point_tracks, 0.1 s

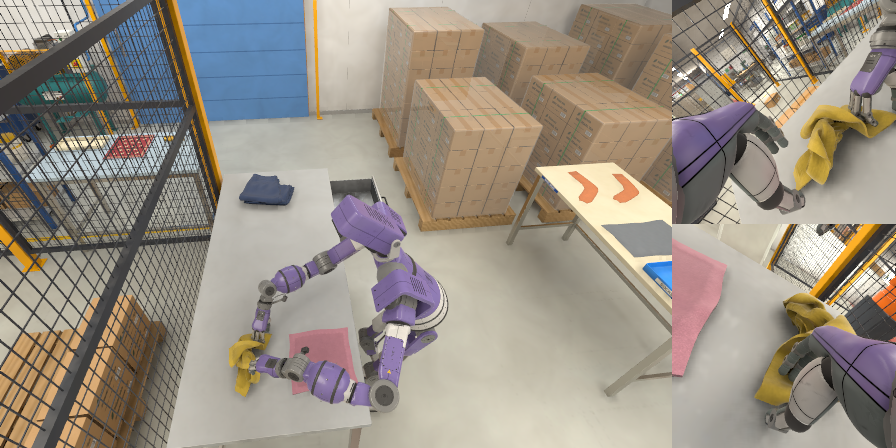R -322 504 1586, -2 78 63, -27 60 -75, 47, tips 15 16 124, 21 77 125, 4 78 125, -12 78 122. L -264 552 1317, -25 66 71, 91 41 -6, 59, tips 15 -10 124, 21 -84 125, 4 -84 125, -13 -85 122. Base. Camera 2262, 1 -74 -68
0: (261.2, 317.9, 1.511)
1: (267.1, 327.9, 1.611)
2: (260.9, 340.2, 1.561)
3: (0.015, 0.016, 0.124)
4: (0.021, 0.077, 0.125)
5: (0.004, 0.078, 0.125)
6: (-0.012, 0.078, 0.122)
10: (268.7, 357.4, 1.232)
11: (274.3, 374.2, 1.315)
12: (255.6, 365.0, 1.319)
13: (0.015, -0.010, 0.124)
14: (0.021, -0.084, 0.125)
15: (0.004, -0.084, 0.125)
16: (-0.013, -0.085, 0.122)
base: (0.000, 0.000, 0.000)

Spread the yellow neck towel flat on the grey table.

0: (261.3, 318.3, 1.513)
1: (267.1, 328.4, 1.613)
2: (261.1, 340.4, 1.563)
3: (0.015, 0.018, 0.124)
4: (0.021, 0.076, 0.125)
5: (0.004, 0.076, 0.125)
6: (-0.012, 0.076, 0.122)
10: (268.7, 357.5, 1.232)
11: (274.4, 374.2, 1.315)
12: (255.6, 365.0, 1.320)
14: (0.021, -0.083, 0.125)
15: (0.004, -0.084, 0.126)
16: (-0.013, -0.084, 0.122)
